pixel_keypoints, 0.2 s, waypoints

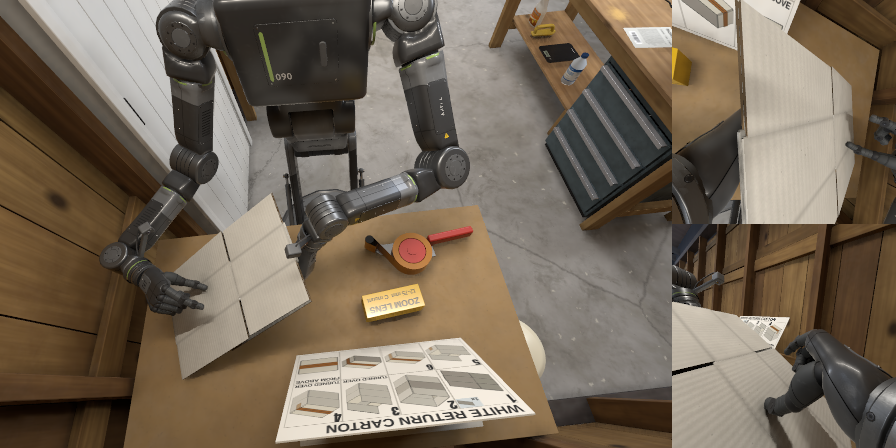R -322 171 755, 86 36 37, 28 27 -92, 53, tips 15 -1 123, 15 91 125, 6 44 74, -10 40 66, -22 39 59. L -153 105 777, -83 11 55, -33 -89 -32, 49, tips 17 -3 124, 15 -91 125, 6 -44 74, -10 -40 66, -22 -39 60. Base. Camera 874, -4 -45 -89

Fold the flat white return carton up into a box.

R298580449355594464353618475t499502501i500500500m500500500r500500500l500500499 L475560499431545501442580500t501501500i500501500m500500500r500499499l500500499 B501500500
